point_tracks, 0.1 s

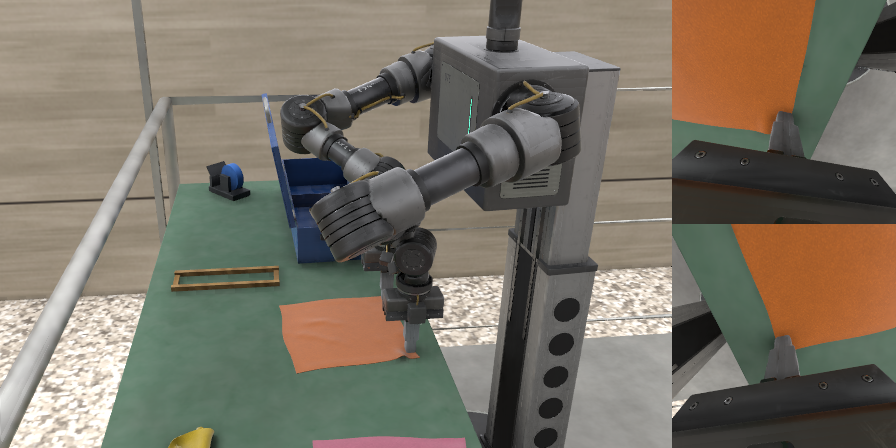R 113 159 1518, -1 91 41, -99 3 -10, 0. L 148 240 1339, 0 91 41, 99 -4 10, 0. Base. Camera 786, 0 -91 -41
0: (387.4, 245.7, 1.470)
1: (389.5, 293.5, 1.519)
2: (380.7, 293.9, 1.517)
10: (412.5, 291.6, 1.290)
11: (414.3, 343.8, 1.340)
12: (404.4, 344.4, 1.338)
base: (0.000, 0.000, 0.000)

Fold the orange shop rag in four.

0: (387.6, 246.7, 1.470)
1: (389.8, 294.4, 1.520)
2: (381.0, 294.8, 1.518)
10: (412.4, 291.7, 1.290)
11: (414.2, 343.9, 1.340)
12: (404.3, 344.5, 1.338)
